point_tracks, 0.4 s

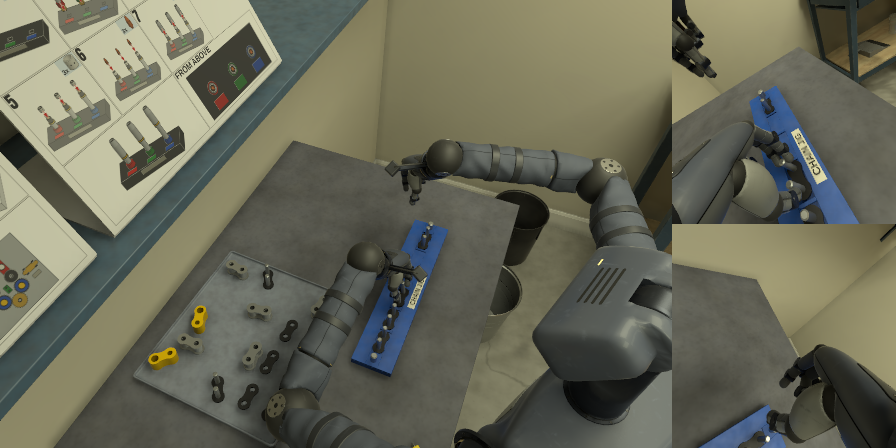R 176 -74 1283, -1 67 74, -23 -72 65, 18, tips 15 24 125, 16 70 126, 6 44 74, -10 40 66, -21 39 59. L 146 145 1227, 16 73 67, -42 66 -62, 32, tips 15 -22 124, 24 -68 126, 6 -71 125, -10 -41 59, -21 -41 53. Base. Camera 1056, 1 -68 -74
0: (414.8, 153.3, 1.195)
1: (411.3, 197.7, 1.271)
2: (406.2, 186.7, 1.296)
3: (0.015, 0.024, 0.125)
4: (0.016, 0.070, 0.126)
5: (0.006, 0.044, 0.074)
6: (-0.010, 0.040, 0.066)
7: (-0.021, 0.039, 0.059)
10: (394.7, 250.3, 1.147)
11: (395.2, 295.4, 1.211)
12: (403.3, 278.5, 1.243)
13: (0.015, -0.022, 0.124)
14: (0.024, -0.068, 0.126)
15: (0.006, -0.071, 0.125)
16: (-0.010, -0.041, 0.059)
17: (-0.021, -0.041, 0.053)
base: (0.000, 0.000, 0.000)

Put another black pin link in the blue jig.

0: (414.7, 153.3, 1.195)
1: (411.2, 197.6, 1.271)
2: (406.1, 186.8, 1.296)
10: (398.3, 252.7, 1.142)
11: (396.0, 293.7, 1.215)
12: (401.8, 281.5, 1.238)
13: (0.016, -0.028, 0.123)
14: (0.023, -0.066, 0.125)
15: (0.006, -0.067, 0.124)
16: (-0.011, -0.042, 0.058)
17: (-0.021, -0.040, 0.054)
